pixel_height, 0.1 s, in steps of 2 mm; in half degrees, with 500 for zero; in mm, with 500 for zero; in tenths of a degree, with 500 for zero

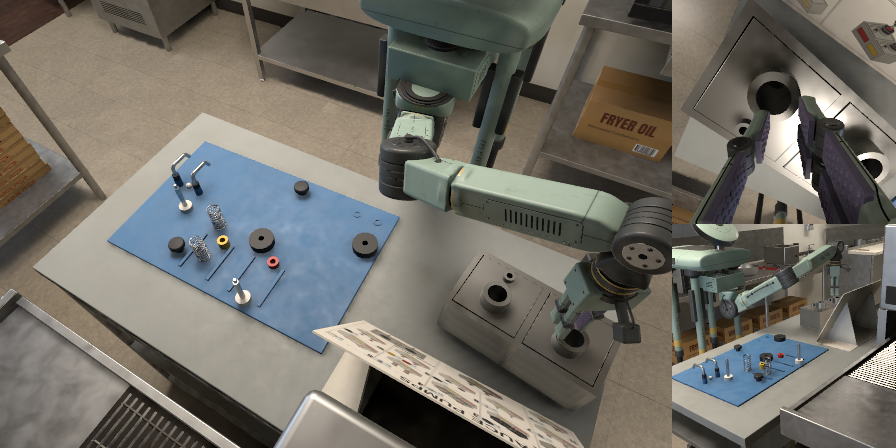R 347 697 297, 0 100 0, -100 0 -1, 24. Base. Camera 1774, -4 81 59, 100 5 0

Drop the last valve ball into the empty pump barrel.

R543307541500493500500 B500500500
